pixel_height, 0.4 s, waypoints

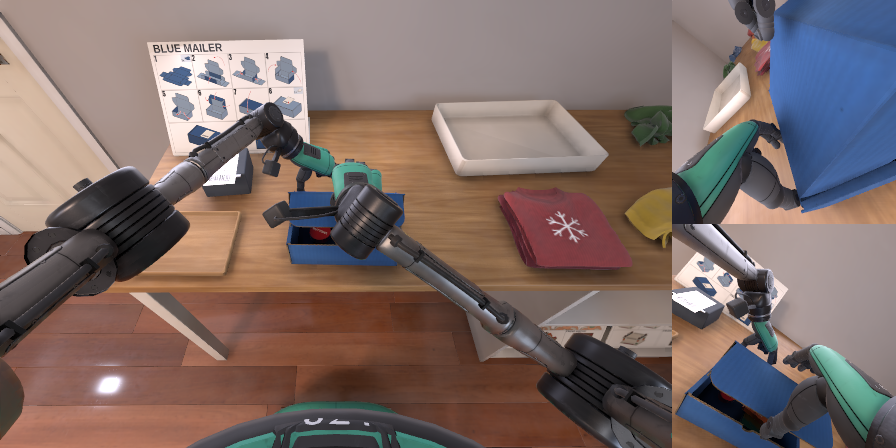R 13 398 355, -2 95 32, 0 -32 95, 94, tips 15 -8 124, 21 100 126, 4 103 125, -12 103 121, -28 102 103. L -39 519 505, -1 100 7, -100 -1 -5, 72, tips 15 -3 125, 24 -91 125, 6 -90 125, -10 -41 66, -21 -39 59. Base. Head 0 49. Camera 585, 0 79 61, 100 0 0

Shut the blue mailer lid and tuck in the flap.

R343201210506500500481t500507501i500490500m500485500r500483500l501489505 L319191066500500500501t500500500i500500500m500500500r500500499l500500500 B500500500 E500499
